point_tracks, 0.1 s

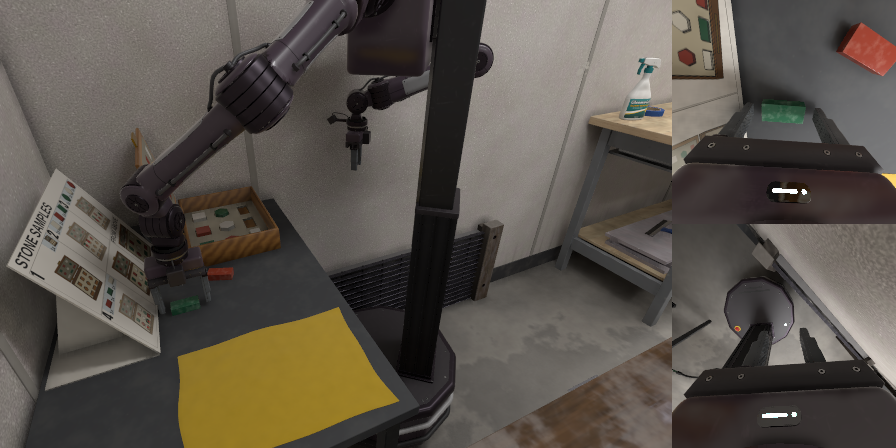R 69 -205 1294, 1 86 50, 29 -48 83, 44. L -338 172 846, 1 86 50, 92 -21 33, 86. Base. Camera 1393, -1 -86 -50
0: (355.8, 128.2, 1.234)
1: (352.8, 166.3, 1.268)
2: (357.4, 159.7, 1.321)
10: (171.7, 256.2, 0.786)
11: (208.4, 293.8, 0.864)
12: (158.5, 306.8, 0.828)
base: (0.000, 0.000, 0.000)

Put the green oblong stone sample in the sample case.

0: (355.8, 128.1, 1.234)
1: (352.8, 166.3, 1.268)
2: (357.4, 159.7, 1.321)
10: (171.8, 256.1, 0.786)
11: (201.1, 295.7, 0.858)
12: (166.3, 304.7, 0.834)
